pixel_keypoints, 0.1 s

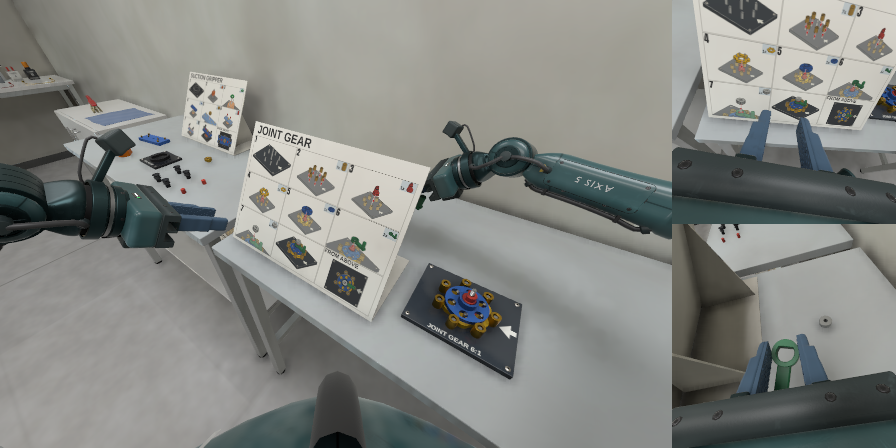R 161 -82 564, -66 14 74, 59 -52 62, 31. L -206 -9 404, 56 5 83, 74 43 -52, 32. Base. Camera 1296, 0 -77 -64

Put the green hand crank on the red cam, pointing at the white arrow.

R642445438580468459583461427 L284480500384500500370481500 B500500500
